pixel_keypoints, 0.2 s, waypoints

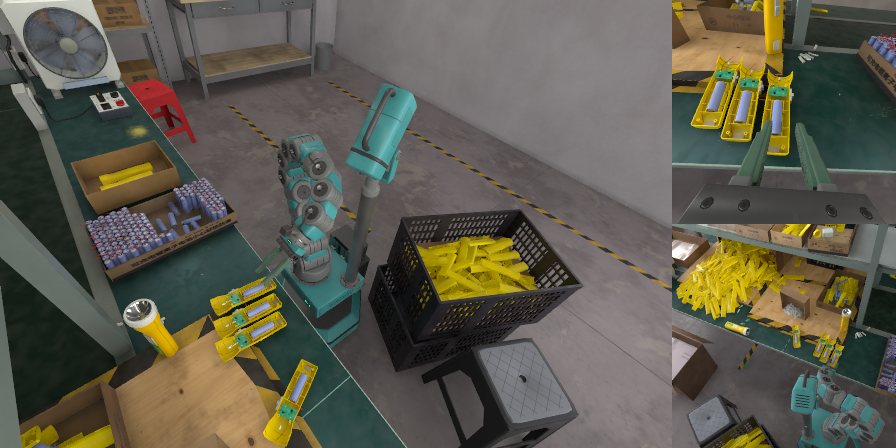R -214 149 909, -70 72 3, -61 -61 51, 34. Camera 829, 9 -69 -72

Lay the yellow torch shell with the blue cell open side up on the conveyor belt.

R462534508440590500428564512
